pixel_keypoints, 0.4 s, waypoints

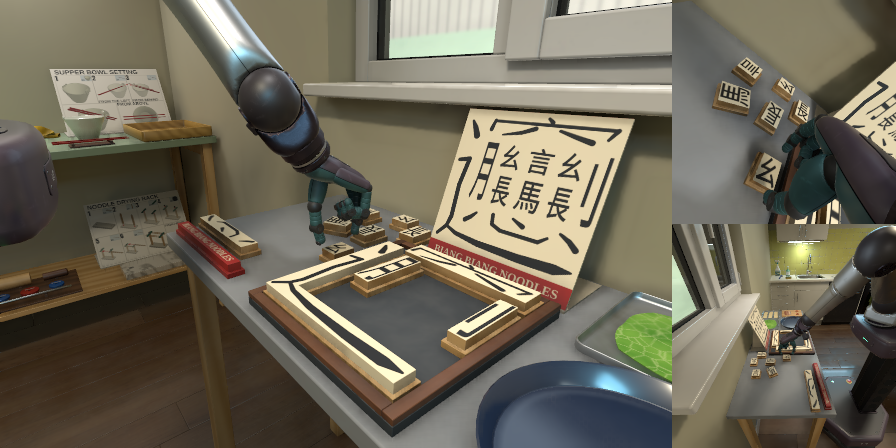R 4 12 648, 1 94 34, 81 -21 54, 34, tips 15 13 124, 15 81 126, 6 44 74, -10 40 66, -21 39 60. Base. Camera 288, -1 -94 -35

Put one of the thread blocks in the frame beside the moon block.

R499418515486532510515519516t500500500i500500500m500500500r500500501l501500500
